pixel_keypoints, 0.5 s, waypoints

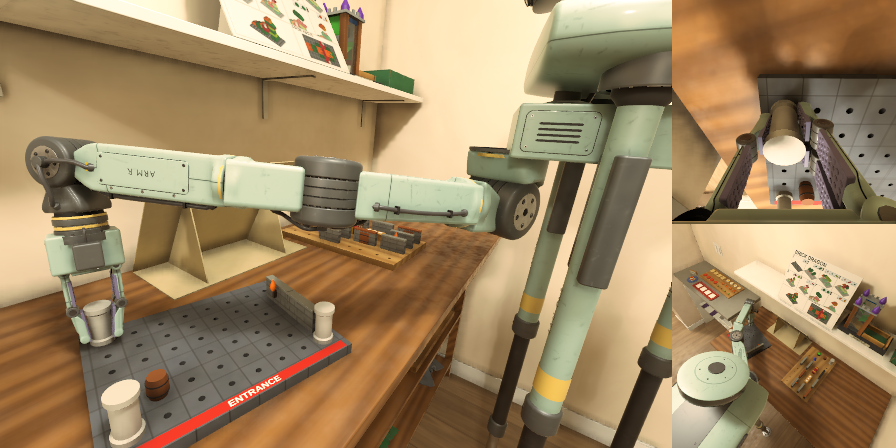R -361 156 478, 5 99 17, 75 -15 65, 29. Base. Camera 355, 6 -96 -28

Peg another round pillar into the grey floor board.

R253542504258659524275651485 B500500500
